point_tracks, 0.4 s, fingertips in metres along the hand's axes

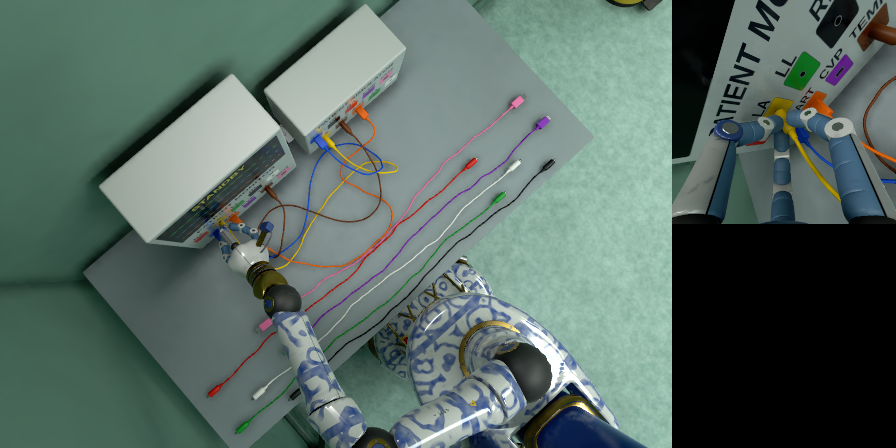R -246 17 1154, -56 -55 62, 39 48 79, 8, tips 0 -9 144, 14 4 145, -12 4 145. Base. Camera 1274, 0 -8 -100
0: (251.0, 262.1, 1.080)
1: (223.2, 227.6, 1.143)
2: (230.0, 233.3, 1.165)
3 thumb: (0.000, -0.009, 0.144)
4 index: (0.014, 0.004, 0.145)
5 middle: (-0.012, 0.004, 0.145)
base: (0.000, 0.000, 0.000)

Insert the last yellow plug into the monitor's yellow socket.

0: (250.7, 262.0, 1.080)
1: (222.3, 227.0, 1.141)
2: (230.4, 233.6, 1.167)
3 thumb: (0.000, -0.012, 0.145)
4 index: (0.015, 0.005, 0.145)
5 middle: (-0.013, 0.005, 0.145)
base: (0.000, 0.000, 0.001)
